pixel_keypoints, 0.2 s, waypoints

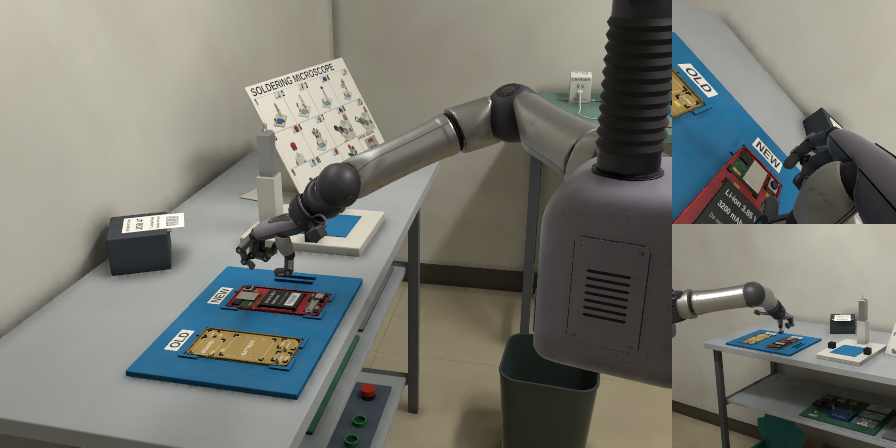R -119 81 1227, -16 91 37, -95 -25 20, 20, tips 14 16 91, 14 62 92, 5 36 62, -8 33 55. Camera 586, -4 -93 -37

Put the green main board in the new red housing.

R467460487458562492434546490t500500500i500500500m500500500r500500499
